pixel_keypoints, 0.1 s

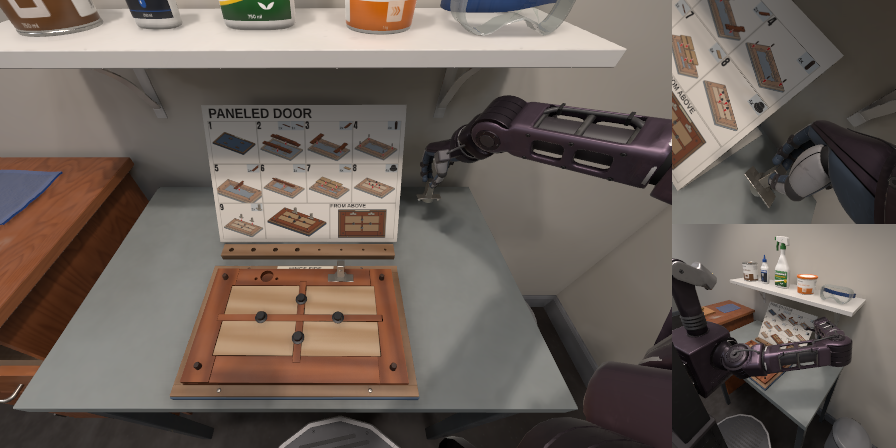R 206 -96 596, 0 66 75, -26 -72 64, 10, tips 13 27 104, 20 48 105, 5 50 105, -8 35 47, -18 35 43. Base. Camera 519, 0 -67 -74

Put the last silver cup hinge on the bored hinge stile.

R598377434585459448581450439t500508498i499497499m500495498r500499500l500500500 B500500500
